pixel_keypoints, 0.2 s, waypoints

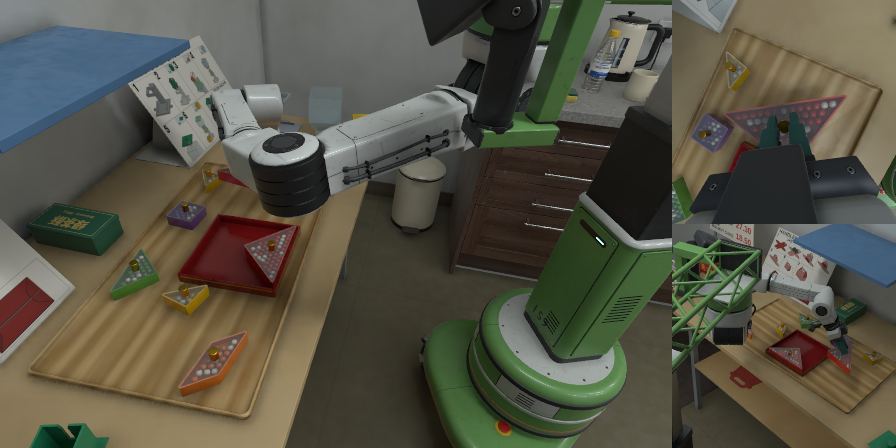R -198 -154 1019, -23 39 89, 91 -23 34, 17. Base. Camera 667, 4 -78 -63

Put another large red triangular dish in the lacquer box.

R425368488414413487421410484 B500500500
